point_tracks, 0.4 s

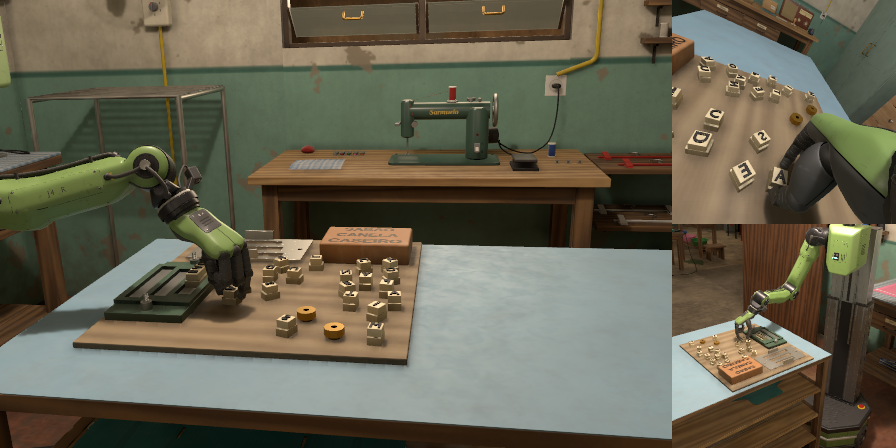R -166 103 1018, 10 92 38, 85 12 -51, 14, tips 15 26 125, 15 67 125, 7 44 72, -10 41 63. Base. Camera 407, -3 -96 -27
0: (216.8, 218.0, 0.972)
1: (221.7, 286.3, 1.027)
2: (238.2, 290.0, 1.010)
3: (0.015, 0.026, 0.125)
4: (0.015, 0.067, 0.125)
5: (0.007, 0.044, 0.072)
6: (-0.010, 0.041, 0.063)
base: (0.000, 0.000, 0.000)

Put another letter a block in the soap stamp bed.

0: (216.8, 214.8, 0.971)
1: (221.3, 283.4, 1.026)
2: (238.3, 287.1, 1.008)
4: (0.014, 0.068, 0.125)
5: (0.007, 0.044, 0.074)
6: (-0.010, 0.040, 0.066)
